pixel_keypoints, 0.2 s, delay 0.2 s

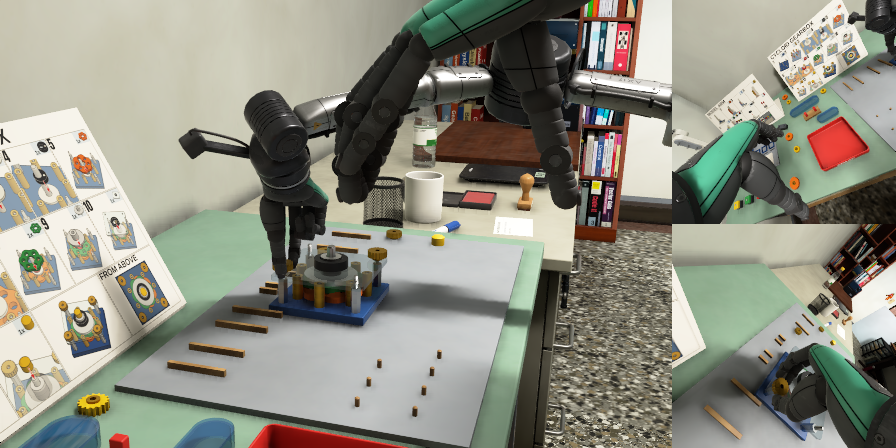R -69 50 999, -1 96 28, 13 -27 95, 22, tips 14 29 124, 24 66 125, 6 65 125, -10 40 60, -22 40 54. L 72 -24 445, -1 96 28, 98 7 -21, 96, tips 15 12 123, 21 -106 124, 4 -106 125, -13 -107 122, -28 -104 102. Base. Camera 408, 1 -96 -28

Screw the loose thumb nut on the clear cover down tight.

R445421501456562502440547501t500498500i500502500m500504500r500500500l500500500 L636124501 B500500500
